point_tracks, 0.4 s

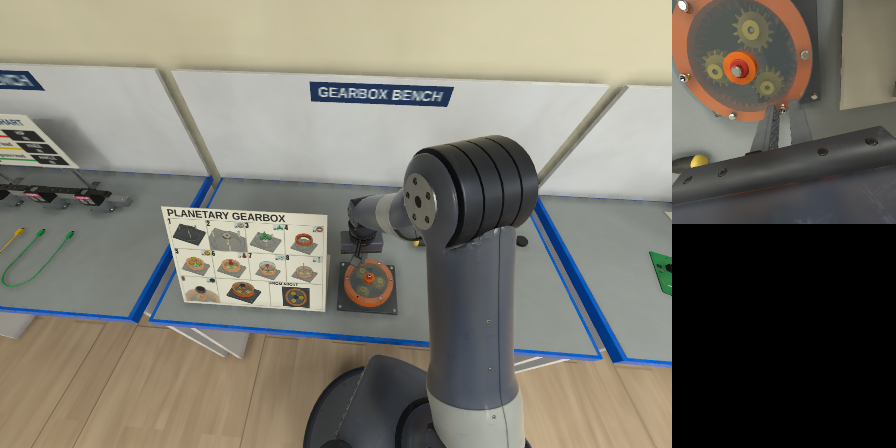R 67 106 767, 0 60 80, -100 3 -3, 15. Base. Camera 751, 0 -61 -80
0: (360.8, 235.9, 0.671)
1: (363.2, 258.2, 0.767)
2: (351.5, 258.6, 0.766)
base: (0.000, 0.000, 0.000)

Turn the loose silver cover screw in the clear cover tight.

0: (360.8, 235.7, 0.671)
1: (360.4, 254.0, 0.776)
2: (354.1, 262.5, 0.758)
